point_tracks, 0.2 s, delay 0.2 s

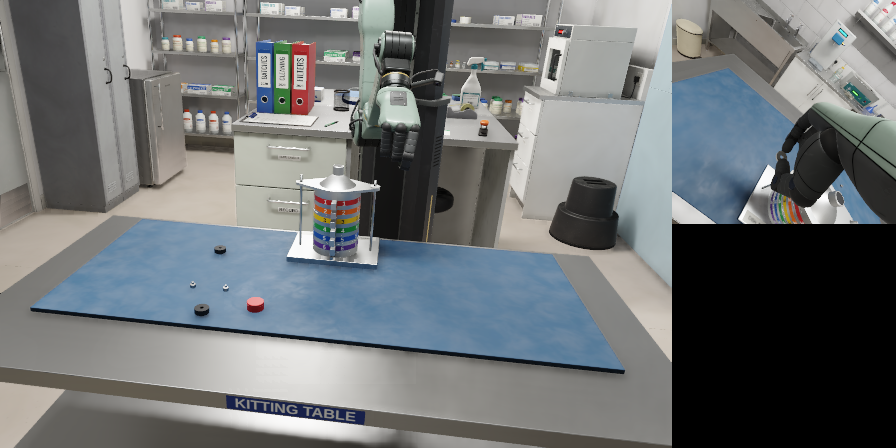R 136 -116 1074, -4 93 38, -2 38 -93, 5, tips 22 38 129, 24 71 131, 8 53 78, -13 50 69. Base. Camera 510, 4 -92 -38
0: (405.6, 109.8, 1.029)
1: (399.7, 166.0, 1.086)
2: (400.8, 169.3, 1.063)
3: (0.022, 0.038, 0.129)
4: (0.024, 0.071, 0.131)
5: (0.008, 0.053, 0.078)
6: (-0.013, 0.050, 0.069)
base: (0.000, 0.000, 0.000)

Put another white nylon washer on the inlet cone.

0: (358.4, 95.7, 1.023)
1: (355.1, 153.2, 1.079)
2: (354.8, 155.7, 1.060)
3: (0.023, 0.043, 0.127)
4: (0.025, 0.066, 0.129)
5: (0.008, 0.054, 0.078)
base: (0.000, 0.000, -0.001)
